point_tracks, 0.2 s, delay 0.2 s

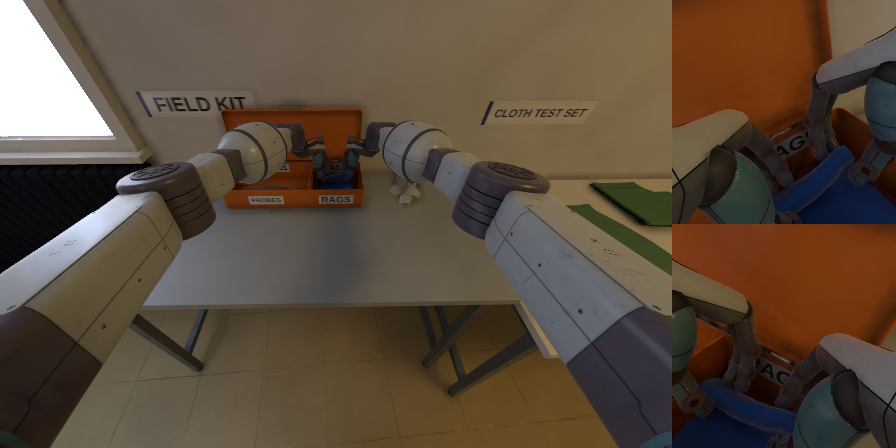R 43 -206 984, -29 71 64, -18 -70 70, 30, tips 21 33 153, 30 83 155, 5 83 154. L -45 -201 982, 30 72 63, -17 69 -71, 29, tips 21 -33 153, 30 -83 155, 6 -83 154. Base. Head 0 45. Camera 1447, 0 -71 -71
0: (355.6, 145.3, 0.907)
1: (346.7, 175.8, 0.966)
2: (344.2, 169.1, 1.001)
3: (0.021, 0.033, 0.153)
4: (0.030, 0.083, 0.155)
5: (0.005, 0.083, 0.154)
10: (313.4, 146.4, 0.906)
11: (322.6, 176.9, 0.964)
12: (325.0, 170.3, 0.999)
13: (0.021, -0.033, 0.153)
14: (0.030, -0.083, 0.155)
15: (0.006, -0.083, 0.154)
base: (0.000, 0.000, 0.000)
head: (0.001, 0.786)

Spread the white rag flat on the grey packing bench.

0: (355.5, 144.0, 0.905)
1: (346.7, 174.6, 0.964)
2: (344.2, 167.9, 0.999)
10: (313.3, 144.9, 0.904)
11: (322.5, 175.7, 0.961)
12: (325.0, 168.9, 0.997)
13: (0.021, -0.032, 0.153)
14: (0.030, -0.084, 0.155)
15: (0.006, -0.084, 0.154)
